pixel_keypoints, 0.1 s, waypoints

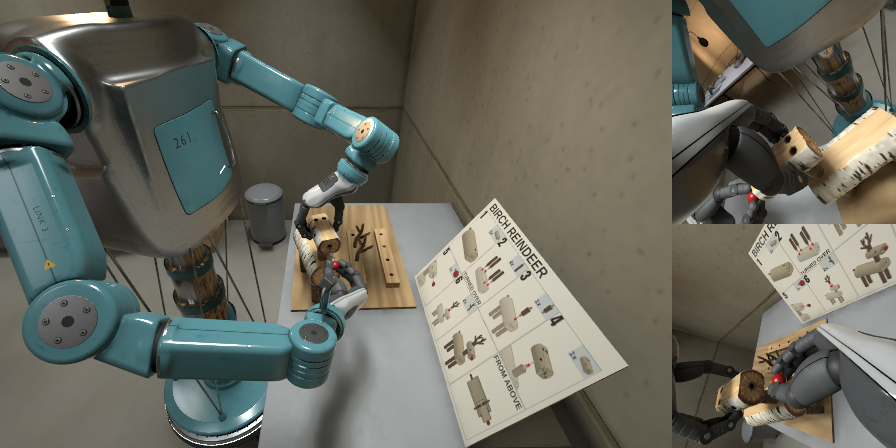R -1 85 645, -30 -56 77, 82 26 51, 10, tips 15 35 124, 24 59 125, 7 61 125. L -32 11 707, -1 81 59, 94 -19 27, 44, tips 16 -16 124, 24 -75 126, 7 -75 126. Base. Camera 1460, 1 -81 -59

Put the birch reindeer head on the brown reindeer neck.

R519631497494561503503564495t502518494i498492497m499490496 L484439508495507503473513509t500486498i499508499m500507498 B500500500
